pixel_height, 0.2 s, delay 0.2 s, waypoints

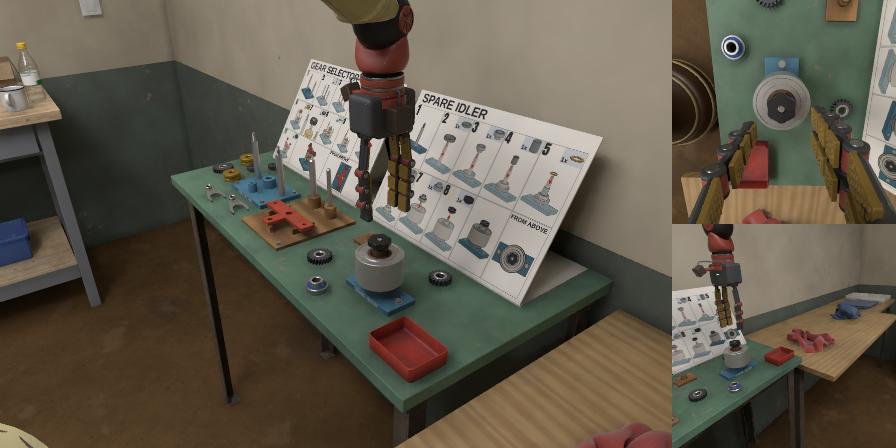R 63 368 766, 1 100 -1, 80 -1 60, 56. Camera 548, -2 47 88, 100 3 0

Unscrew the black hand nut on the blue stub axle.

R382204176500506501500
